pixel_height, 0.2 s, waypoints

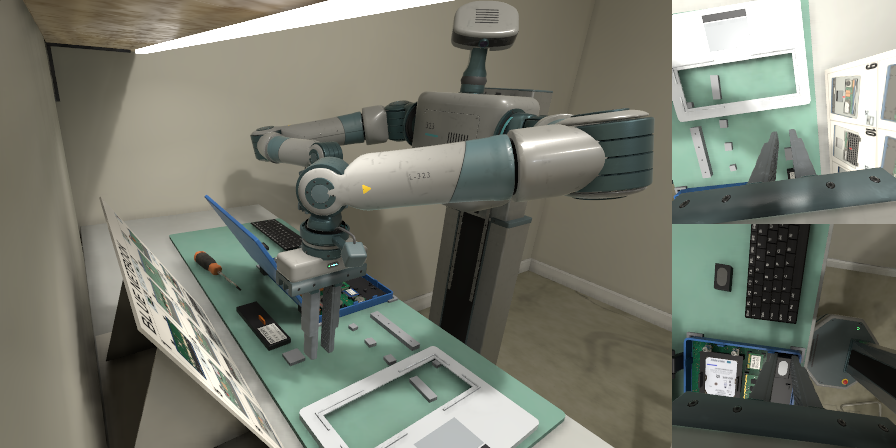R -17 429 976, 0 100 0, 83 0 55, 25. L -4 386 504, 0 100 0, -82 0 -58, 20. Base. Camera 462, 2 34 94, 100 -6 0

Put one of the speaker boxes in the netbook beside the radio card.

R320249032500500500515 L318345075 B500500500
